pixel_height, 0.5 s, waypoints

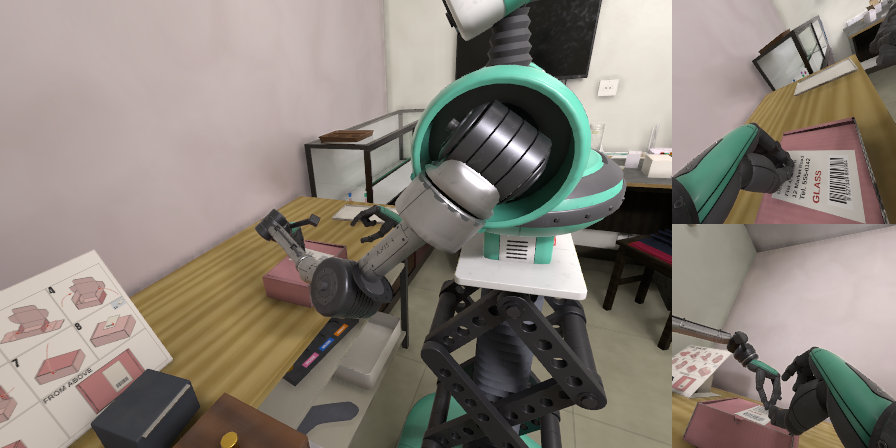R 25 424 871, -89 35 -29, -42 -88 23, 25, tips 15 19 124, 15 75 125, 7 43 74, -10 40 66, -22 39 60. L -157 478 883, 11 96 25, 2 25 -97, 0, tips 15 -43 123, 21 -52 126, 4 -49 124, -12 -51 121, -28 -90 109. Base. Camera 563, -4 41 91, 99 10 0

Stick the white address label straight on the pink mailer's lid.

R358230139500500500499t500500500i500500500r500500500l500500500 L294242128499500500533t500524501i501479500m500473503r499478500l501511501 B500500500
